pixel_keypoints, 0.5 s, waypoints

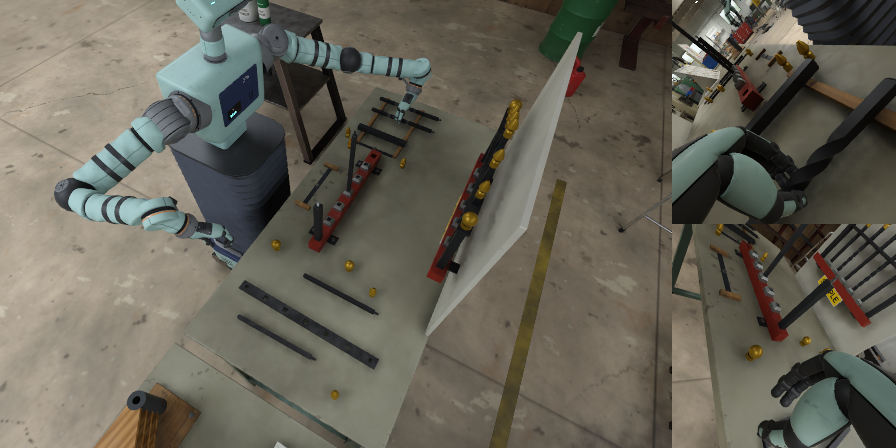R -330 55 992, -4 55 84, 99 -8 10, 24, tips 13 21 105, 20 57 106, 5 58 105. L 271 -441 1484, -3 54 84, 48 -73 49, 10, tips 13 -26 104, 21 -49 105, 6 -50 105. Base. Camera 1015, 4 -54 -84

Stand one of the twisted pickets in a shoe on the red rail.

R372492500373529500392527500t500500500i500500500m500500500 L567298476564335475562338479t501485495i498508497m499507497
